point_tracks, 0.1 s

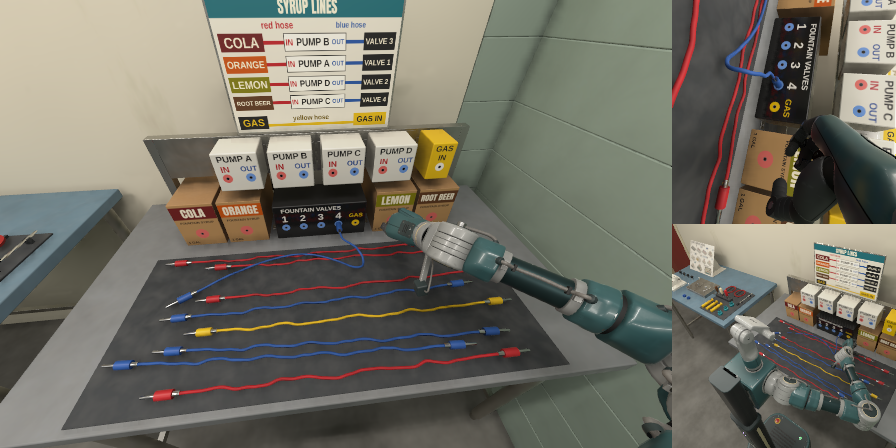R 186 23 663, 37 4 93, -86 -36 35, 17, tips 17 25 107, 17 69 108, 6 44 74, -10 40 66, -22 39 60. Base. Head -6 41. Camera 567, 0 -75 -66
0: (397.8, 231.2, 0.552)
1: (410.0, 234.0, 0.657)
2: (396.9, 229.0, 0.670)
3: (0.017, 0.025, 0.107)
4: (0.017, 0.069, 0.108)
5: (0.006, 0.044, 0.074)
6: (-0.010, 0.040, 0.066)
7: (-0.022, 0.039, 0.060)
base: (0.000, 0.000, 0.000)
head: (-0.104, 0.716)

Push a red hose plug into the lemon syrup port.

0: (396.5, 227.5, 0.559)
1: (413.4, 234.1, 0.657)
2: (401.2, 227.7, 0.673)
5: (0.006, 0.044, 0.073)
7: (-0.021, 0.039, 0.059)
head: (-0.104, 0.717)
